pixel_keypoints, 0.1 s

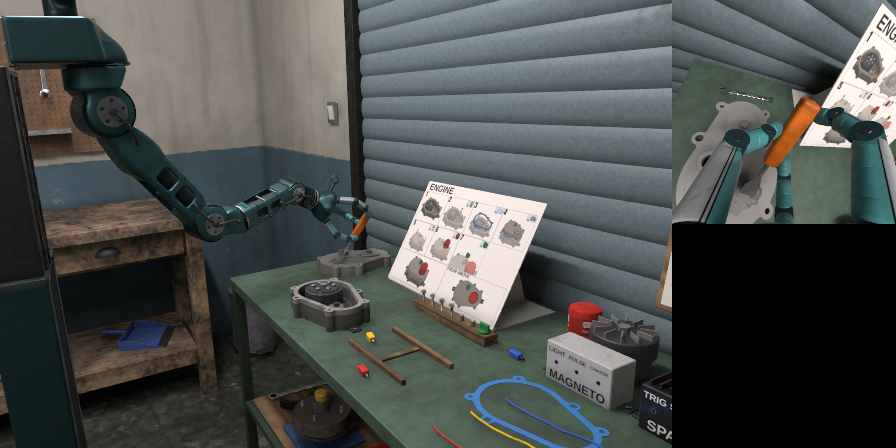R 68 -1 1587, 87 45 20, 11 22 -97, 51, tips 0 -10 154, 40 23 153, -39 23 153. Base. Camera 520, -5 -97 -24

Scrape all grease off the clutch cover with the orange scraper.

R480470499514495494517501503t500517491i496497499m504497500 B500500500
